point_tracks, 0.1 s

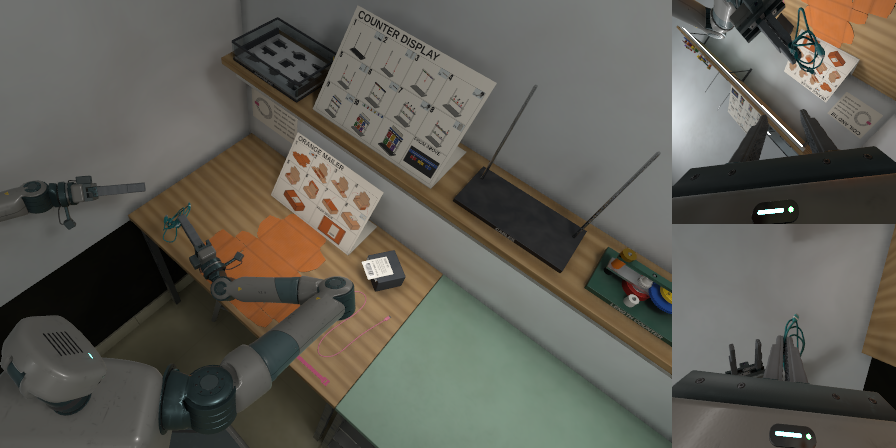R -473 -12 1373, -57 -79 23, -23 42 88, 5. L -564 -106 1283, 92 -13 36, -37 -10 92, 60. Base. Camera 2308, 11 -56 -82
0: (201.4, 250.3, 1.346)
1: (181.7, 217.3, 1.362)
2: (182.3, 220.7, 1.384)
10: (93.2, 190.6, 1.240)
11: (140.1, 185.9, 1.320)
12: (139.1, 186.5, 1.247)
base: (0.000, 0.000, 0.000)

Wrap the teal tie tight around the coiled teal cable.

0: (202.8, 233.7, 1.381)
1: (184.3, 204.1, 1.414)
2: (185.1, 207.6, 1.430)
10: (82.3, 200.9, 1.215)
11: (124.3, 188.4, 1.313)
12: (129.0, 184.8, 1.247)
